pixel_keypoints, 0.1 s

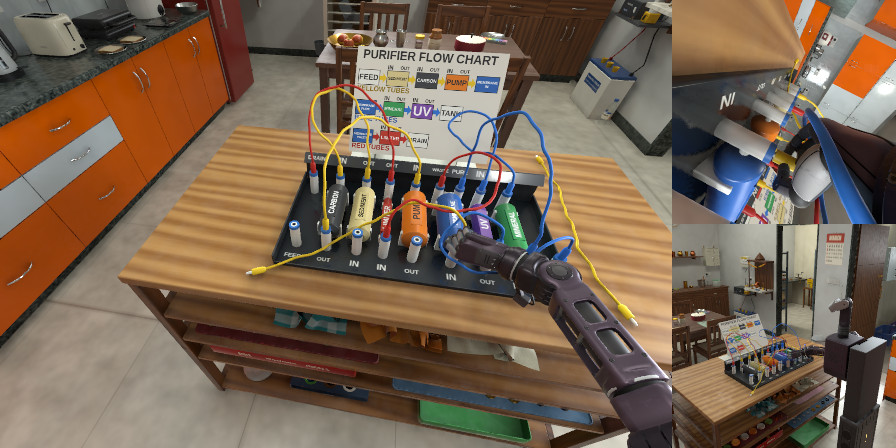R 274 28 686, -2 -47 88, -100 -3 -3, 0, tips 13 32 89, 15 51 90, 5 38 53, -9 36 47, -18 35 43. Base. Head 10 46. Camera 608, 0 -70 -72

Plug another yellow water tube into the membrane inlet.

R645569510626521508617521509t507517490i504483489m500500500r500499500l500500500 B500500500
